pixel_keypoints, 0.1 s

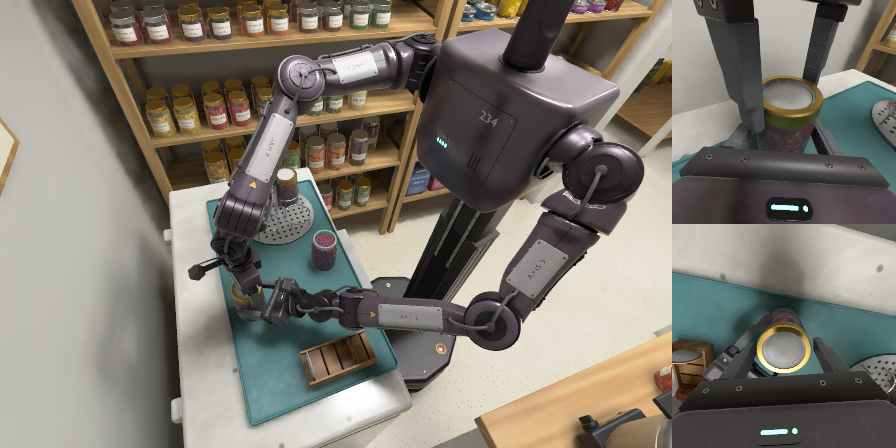R -221 159 829, -6 64 77, -60 -64 48, 83. L -222 192 867, -93 0 37, 25 -73 63, 75. Base. Camera 1729, 7 -64 -77

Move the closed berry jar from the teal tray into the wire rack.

R402555500422609512399580488 L454615500420588497407630504 B500500500
